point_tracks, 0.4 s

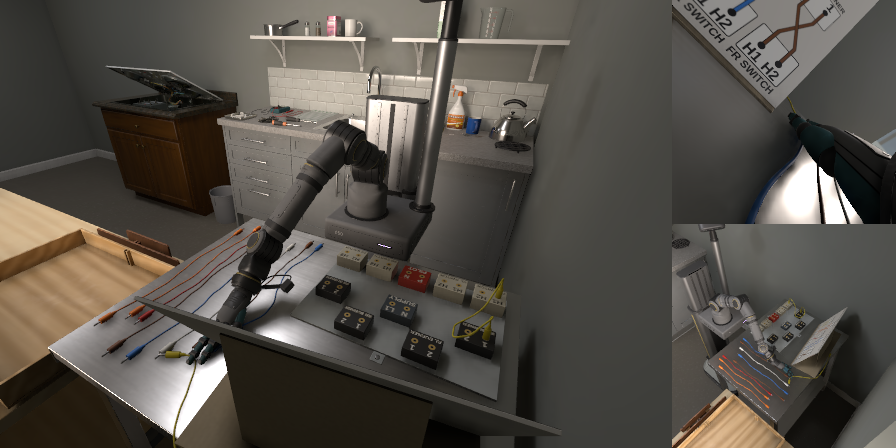R -219 252 685, -14 96 25, -44 16 -88, 26, tips 46 87 63, 22 120 81, 3 130 84. Base. Camera 621, 1 -87 -49
0: (232.1, 292.7, 0.655)
1: (236.3, 340.4, 0.705)
2: (220.2, 351.3, 0.665)
3: (0.046, 0.087, 0.063)
4: (0.022, 0.120, 0.081)
5: (0.003, 0.130, 0.084)
base: (0.000, 0.000, 0.000)

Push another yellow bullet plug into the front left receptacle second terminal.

0: (248.3, 272.8, 0.682)
1: (251.0, 319.9, 0.732)
2: (237.4, 328.8, 0.694)
4: (0.023, 0.118, 0.084)
5: (0.004, 0.126, 0.089)
